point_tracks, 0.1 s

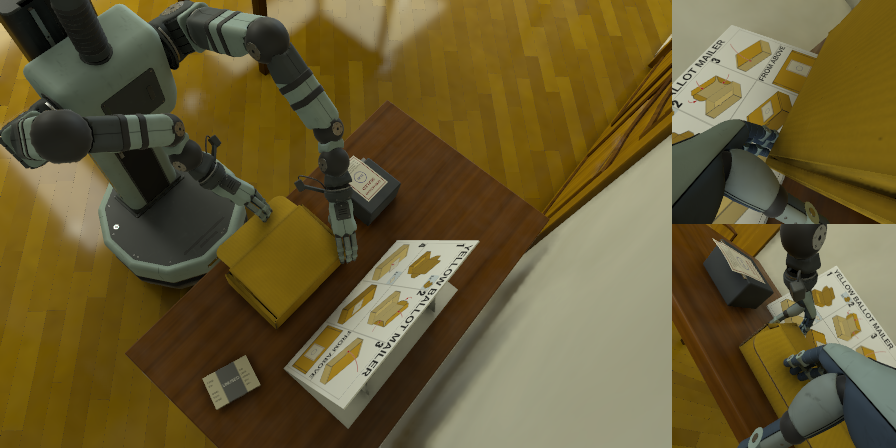R -204 -45 1202, 13 47 87, 90 30 -30, 81, tips 13 -10 103, 17 89 104, 3 89 105, -10 90 102. L 7 45 1208, 0 62 78, -25 -76 61, 81, tips 12 10 103, 18 -90 104, 3 -90 106, -10 -90 102. Base. Camera 1184, 7 -39 -92
0: (233.9, 176.5, 1.097)
1: (231.7, 198.2, 1.217)
2: (267.6, 210.5, 1.187)
3: (0.013, -0.010, 0.103)
4: (0.017, 0.089, 0.104)
5: (0.003, 0.089, 0.105)
6: (-0.010, 0.090, 0.102)
10: (338.2, 209.7, 1.115)
11: (332.9, 226.0, 1.239)
12: (343.4, 258.7, 1.178)
13: (0.012, 0.010, 0.103)
14: (0.018, -0.090, 0.104)
15: (0.003, -0.090, 0.106)
16: (-0.010, -0.090, 0.102)
base: (0.000, 0.000, 0.000)

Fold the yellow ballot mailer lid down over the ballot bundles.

0: (239.9, 172.8, 1.084)
1: (239.6, 196.0, 1.204)
2: (275.1, 208.1, 1.169)
3: (0.012, -0.010, 0.104)
4: (0.018, 0.089, 0.105)
6: (-0.011, 0.090, 0.102)
10: (337.9, 210.1, 1.116)
11: (332.6, 226.1, 1.241)
12: (342.8, 258.8, 1.180)
14: (0.019, -0.087, 0.105)
15: (0.003, -0.089, 0.106)
